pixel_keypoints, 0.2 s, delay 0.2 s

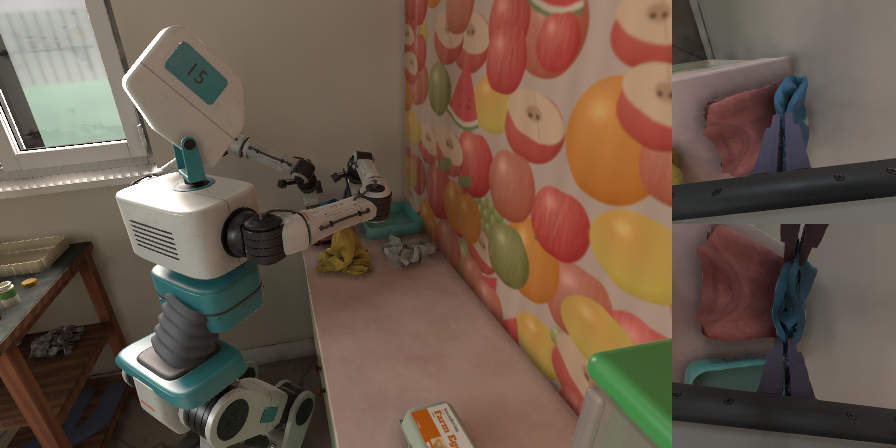R 38 -88 1498, -19 45 87, -22 -89 41, 4. L -81 -64 1480, 9 40 91, -21 -89 41, 5. Base. Camera 701, -8 -90 -43

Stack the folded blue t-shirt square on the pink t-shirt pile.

R517443499510471499509467496 L474455497478476495478481498 B500500500
